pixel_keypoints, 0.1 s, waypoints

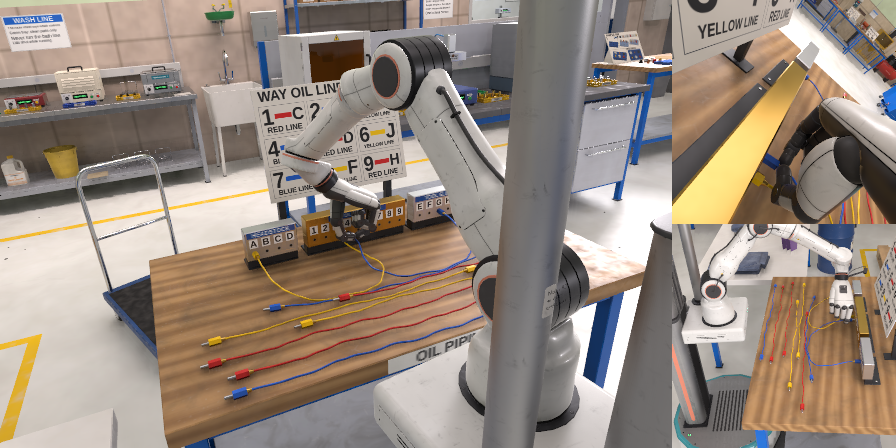R 54 43 1235, 8 92 38, 91 -22 36, 0, tips 23 56 155, 26 75 157, 9 64 90, -15 61 80, -31 59 73. Base. Camera 590, -6 -91 -41

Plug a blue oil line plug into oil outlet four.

R516459500516524500523522500t502510495i501491495m500500499r500500500l501500499 B500500500
